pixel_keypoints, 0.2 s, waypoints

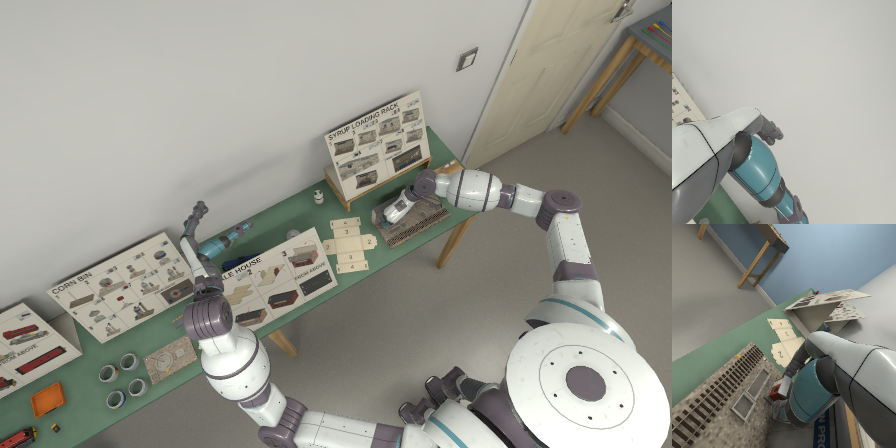R 218 -14 1647, -16 27 95, -79 54 -29, 22, tips 22 30 153, 22 88 155, 9 55 79. L -279 -16 982, 45 -77 46, 88 31 -35, 119, tips 21 14 152, 30 -130 154, 6 -130 154. Base. Camera 2392, -4 -43 -90

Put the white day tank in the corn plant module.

R560481500556489501547499499t500497500i500499500m500499508 L357547500t500500500
